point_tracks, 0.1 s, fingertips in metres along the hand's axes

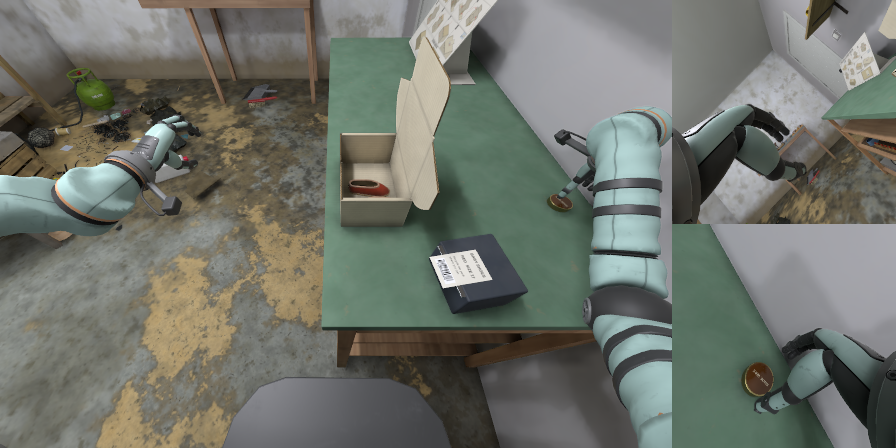R 558 -81 570, 0 58 82, 93 -30 21, 72, tips 13 -3 105, 18 82 106, 3 81 105. L -281 -150 484, 14 -16 98, -13 97 18, 44, tips 12 -11 104, 18 -67 105, 4 -67 105. Base. Head 1 44. Camera 1300, 0 -58 -82
0: (625.2, 145.1, 0.472)
1: (560.9, 193.8, 0.561)
2: (589.5, 182.9, 0.580)
3 thumb: (0.013, -0.003, 0.105)
4 index: (0.018, 0.082, 0.106)
5 middle: (0.003, 0.081, 0.105)
10: (135.8, 135.3, 0.367)
11: (191.9, 163.1, 0.490)
12: (192.8, 129.7, 0.478)
13 thumb: (0.012, -0.011, 0.104)
14 index: (0.018, -0.067, 0.105)
15 middle: (0.004, -0.067, 0.105)
base: (0.000, 0.000, 0.000)
head: (0.012, 0.765)

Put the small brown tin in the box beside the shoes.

0: (614.3, 153.7, 0.490)
1: (553.7, 199.5, 0.579)
2: (581.6, 188.8, 0.598)
4 index: (0.018, 0.081, 0.105)
5 middle: (0.003, 0.082, 0.105)
10: (135.7, 135.3, 0.367)
11: (191.8, 163.2, 0.490)
12: (192.7, 129.6, 0.478)
